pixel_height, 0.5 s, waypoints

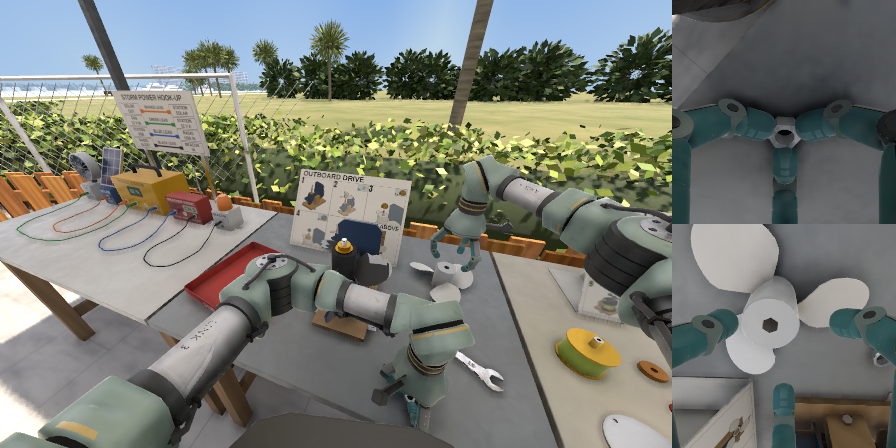R 333 408 494, 0 100 0, -74 0 -68, 70, tips 0 -43 145, 37 22 145, -38 22 145. L 148 534 204, 0 100 1, -84 0 54, 17, tips 0 17 132, 15 -7 132, -14 -7 132. Base. Camera 535, 0 52 86, 100 0 0

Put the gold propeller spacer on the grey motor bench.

R453256126500500500499t500500500i499500501m500500500 L408398000499500500515t500507500i506495500m493495500 B500500500
